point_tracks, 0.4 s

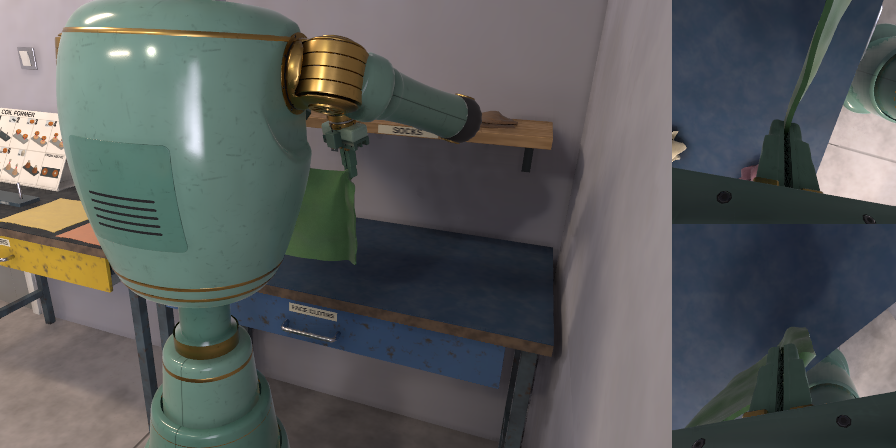R 36 -126 1226, 16 85 50, 65 29 -71, 3. L -149 -152 1292, 5 88 48, -36 46 -81, 3. Base. Camera 1390, 2 -93 -36
0: (342.1, 123.1, 1.166)
1: (346.8, 169.4, 1.234)
2: (353.1, 171.5, 1.218)
10: (270.9, 116.6, 1.234)
11: (274.1, 164.5, 1.282)
12: (278.2, 161.2, 1.301)
base: (0.000, 0.000, 0.000)

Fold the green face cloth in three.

0: (341.4, 123.0, 1.168)
1: (346.5, 169.4, 1.235)
2: (352.2, 171.2, 1.221)
10: (270.3, 116.7, 1.237)
11: (273.9, 164.3, 1.286)
12: (277.5, 161.5, 1.302)
base: (-0.005, -0.006, -0.007)
